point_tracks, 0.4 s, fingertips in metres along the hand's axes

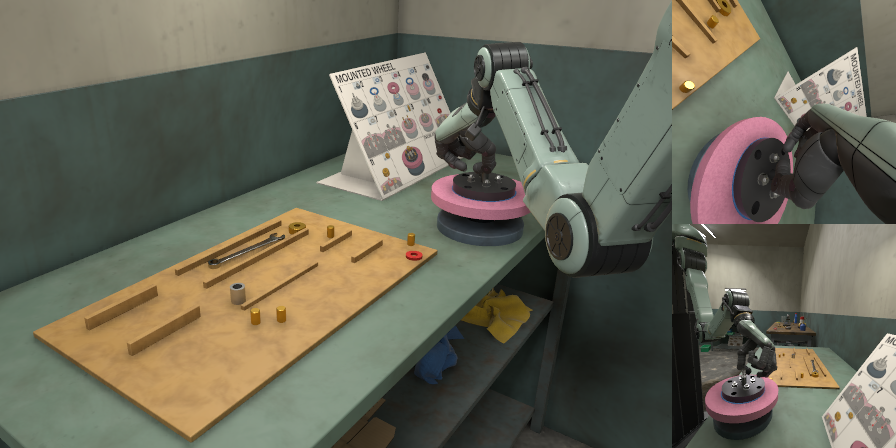R 266 -104 1148, 42 69 59, -65 -22 73, 6, tips 22 38 129, 24 74 131, 8 52 89, -14 48 80. Base. Camera 493, 0 -91 -41
0: (453.1, 120.6, 1.077)
1: (477.2, 170.6, 1.138)
2: (466.3, 168.5, 1.157)
3 thumb: (0.022, 0.038, 0.129)
4 index: (0.024, 0.074, 0.131)
5 middle: (0.008, 0.052, 0.089)
6 ring: (-0.014, 0.048, 0.080)
base: (0.000, 0.000, 0.000)

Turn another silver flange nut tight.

0: (453.4, 124.2, 1.080)
1: (477.4, 173.7, 1.141)
2: (466.5, 171.5, 1.160)
3 thumb: (0.022, 0.038, 0.128)
4 index: (0.023, 0.074, 0.131)
6 ring: (-0.014, 0.048, 0.079)
